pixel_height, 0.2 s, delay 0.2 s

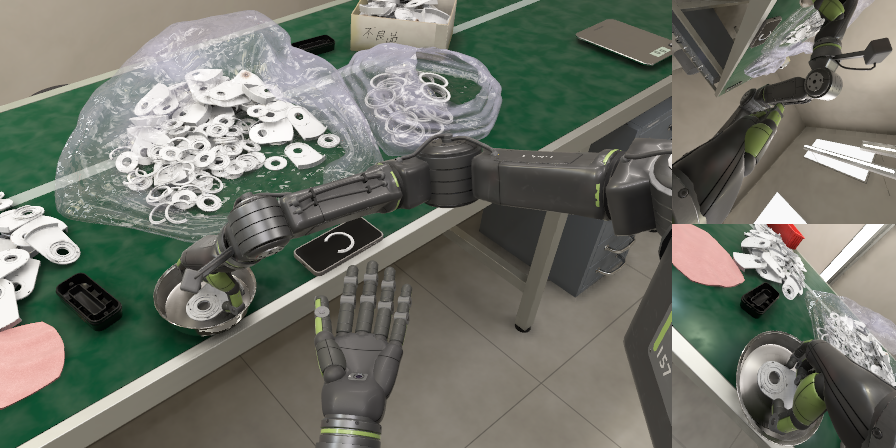R -186 709 633, 0 100 1, -79 -1 62, 32, tips 15 14 110, 16 79 110, 6 44 66, -10 40 59, -21 39 53. L 6 467 443, -6 -88 48, -25 -45 -86, 28, tips 56 -104 74, 26 -141 100, 5 -153 102, -17 -144 97, -39 -123 85. Camera 725, 0 66 75, 100 0 0

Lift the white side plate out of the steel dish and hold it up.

R210289037500500500485t500506499i501493498m501501497r499501498l500501499 L341280258500500500499t501499500i500498497m500500500r500500500
